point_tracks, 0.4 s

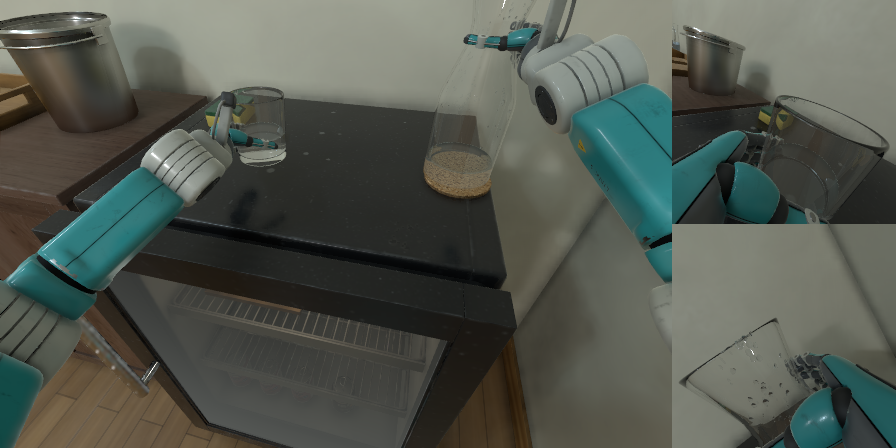R 186 -225 385, -59 -52 62, 81 -39 44, 63, tips 11 -15 77, 13 77 77, 2 78 78, -8 78 76, -19 76 62. L -117 -128 477, 66 -19 73, 72 44 -53, 63, tips 9 8 81, 13 -72 81, 2 -69 83, -9 -68 81, -18 -64 70. Camera 1164, 0 -75 -66
0: (603.3, 52.6, 0.311)
1: (469.7, 38.2, 0.367)
2: (511.8, 28.5, 0.404)
3: (0.011, -0.015, 0.077)
4: (0.013, 0.077, 0.077)
5: (0.002, 0.078, 0.078)
6: (-0.008, 0.078, 0.076)
7: (-0.019, 0.076, 0.062)
10: (171.3, 135.3, 0.389)
11: (272.7, 144.9, 0.454)
12: (239.1, 127.7, 0.499)
13: (0.009, 0.008, 0.081)
14: (0.013, -0.072, 0.081)
15: (0.002, -0.069, 0.083)
16: (-0.009, -0.068, 0.081)
17: (-0.018, -0.064, 0.070)

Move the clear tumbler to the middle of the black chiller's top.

0: (606.1, 53.7, 0.309)
1: (471.3, 39.0, 0.365)
2: (513.5, 29.2, 0.401)
3: (0.010, -0.015, 0.077)
4: (0.014, 0.078, 0.078)
10: (170.9, 134.8, 0.388)
11: (270.4, 143.3, 0.456)
12: (240.7, 128.2, 0.496)
13: (0.010, -0.022, 0.083)
14: (0.013, -0.062, 0.083)
15: (0.003, -0.053, 0.083)
16: (-0.007, -0.062, 0.082)
17: (-0.018, -0.064, 0.071)
